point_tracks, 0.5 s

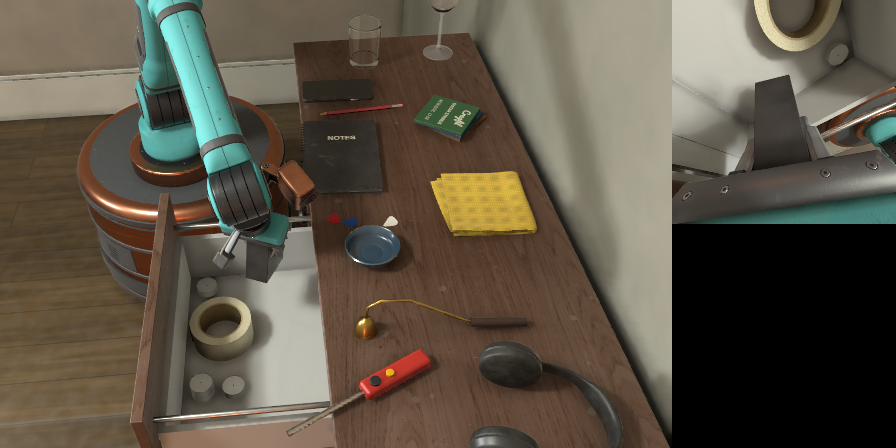R -130 41 1255, 8 39 92, -95 -24 19, 42. Camera 1064, -1 -72 -69
0: (251.7, 219.5, 1.145)
1: (280.3, 249.2, 1.249)
2: (248.8, 240.9, 1.261)

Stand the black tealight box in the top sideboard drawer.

0: (259.0, 268.4, 1.201)
1: (289.5, 280.3, 1.312)
2: (259.8, 274.5, 1.323)
